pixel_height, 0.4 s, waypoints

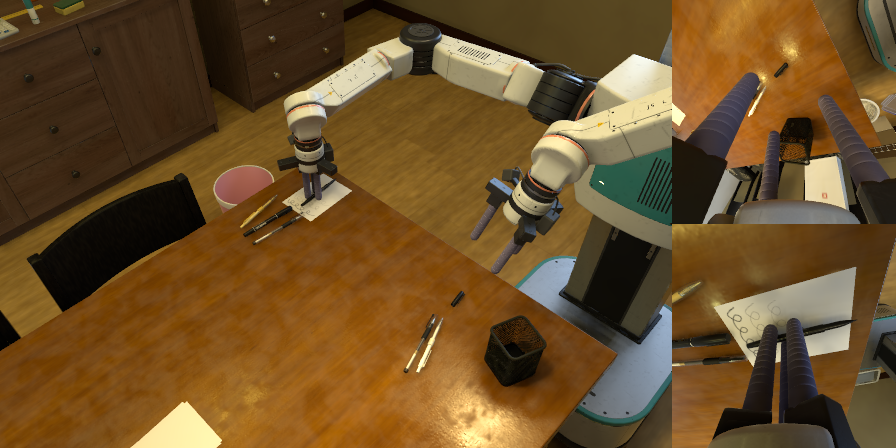R -105 962 1067, 0 100 0, 21 0 98, 15. L 265 822 730, -32 95 -2, 90 31 32, 80. Camera 975, -4 71 70, 100 5 0

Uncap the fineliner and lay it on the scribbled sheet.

R313193012500500500512 L495250153
